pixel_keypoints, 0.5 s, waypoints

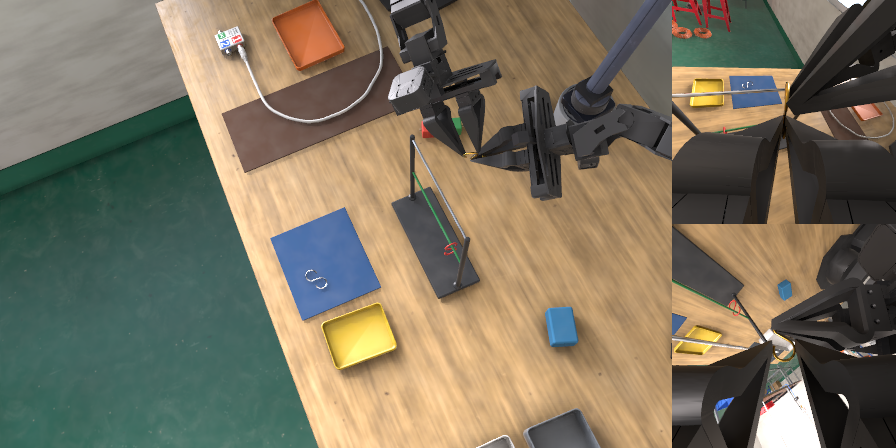R 185 -107 882, 42 85 31, 78 -16 -61, 21. L 208 -94 905, -74 16 65, -5 -98 19, 2. Camera 1823, -11 -39 -92

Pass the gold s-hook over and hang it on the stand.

R599266500610392508651376492 L723370500642393499643410500
